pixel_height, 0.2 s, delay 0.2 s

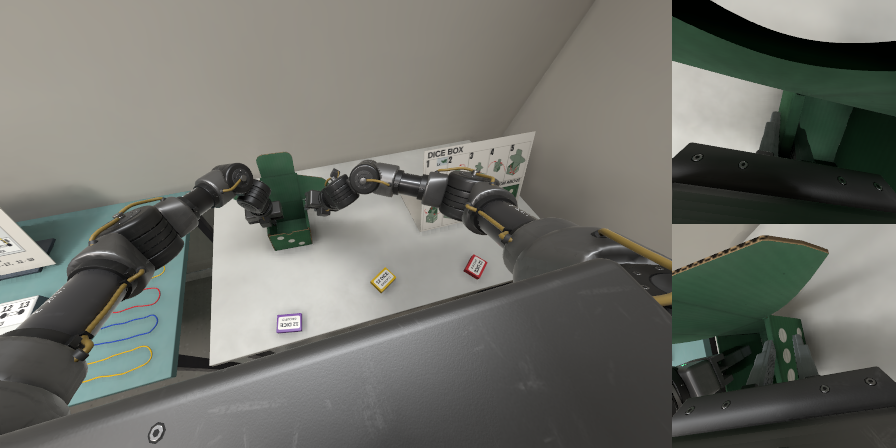R -84 642 489, -48 80 36, 88 44 18, 25. L -233 699 460, -4 98 21, 98 -1 21, 12. Base. Camera 764, 0 84 55, 100 0 0

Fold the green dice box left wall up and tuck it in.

R311208114499500498499 L270222064500499501493 B500500500
